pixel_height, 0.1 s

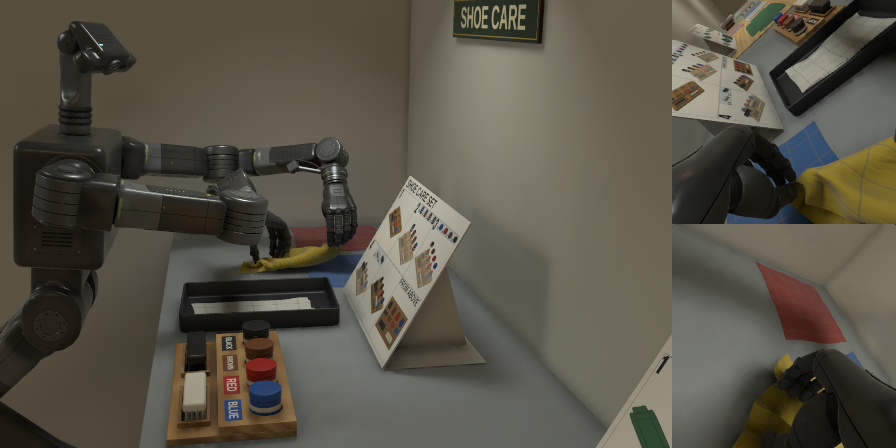R -175 572 1871, 2 100 2, 59 -3 80, 48, tips 15 15 124, 21 78 125, 4 78 125, -13 78 122, -28 81 109. L -7 523 1829, 0 100 -2, -14 2 99, 1, tips 15 -40 124, 21 -55 125, 4 -57 126, -12 -51 122, -28 -53 109. Base. Camera 602, 0 25 97, 100 0 0

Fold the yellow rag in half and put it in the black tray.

R264258020500500500500t500500500i500500500m500499500r500500500l500500500 L331240079500500500499t500499499i500502500m500500500r500500500l500500500 B500500500
